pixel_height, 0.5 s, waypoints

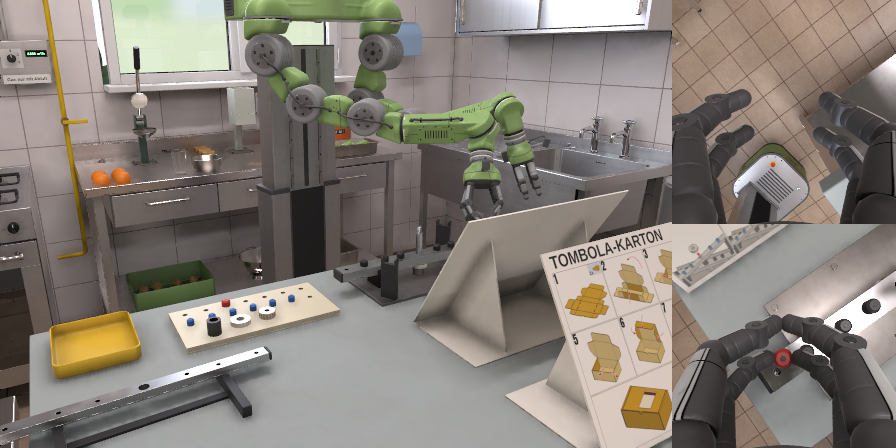R 366 427 1336, -6 86 -50, -99 0 10, 0, tips 18 -8 146, 18 5 146, -18 14 146, -18 -17 146. L 572 415 1593, 33 94 -6, -18 0 -98, 57, tips 18 37 146, 18 -36 147, -18 -36 147, -18 37 147. Base. Camera 554, 0 31 95, 100 1 0

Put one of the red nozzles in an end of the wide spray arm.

R483222108500499499500t500503499i500496498m500495498r500505498 L529189139500500500501t500500500i500500500m500500500r500500500 B500500500
